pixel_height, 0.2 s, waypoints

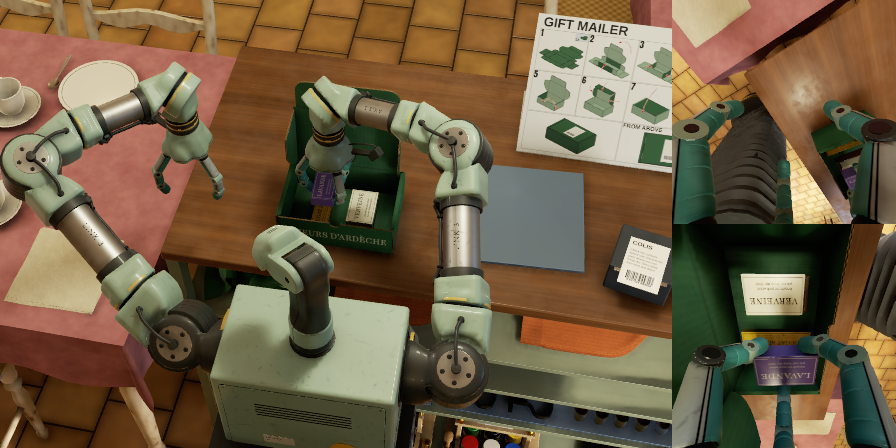R -45 1446 1217, 0 100 -1, -65 -1 -76, 48, tips 0 -29 145, 24 12 145, -36 20 147. L -306 1382 1192, 1 100 0, 17 0 98, 99, tips 0 58 147, 50 -29 147, -50 -29 147. Base. Camera 1555, -2 79 61, 100 3 0

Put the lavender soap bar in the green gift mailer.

R327182107501500500485t499503499i488503497m520490494 L194177173500500500501t500500500i500500500m500501500 B500500500
